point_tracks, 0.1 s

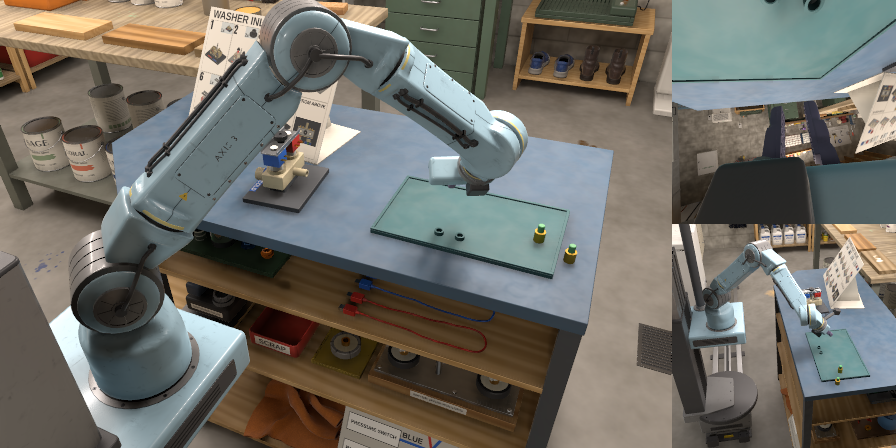R 237 -76 1041, 2 22 98, -100 2 2, 21. Base. Camera 675, -3 -80 -59
0: (481.0, 159.5, 0.923)
1: (477.1, 180.8, 1.040)
2: (454.6, 181.3, 1.041)
base: (0.000, 0.000, 0.000)

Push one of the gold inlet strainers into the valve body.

0: (509.2, 179.0, 0.905)
1: (506.2, 191.8, 1.022)
2: (482.9, 191.4, 1.026)
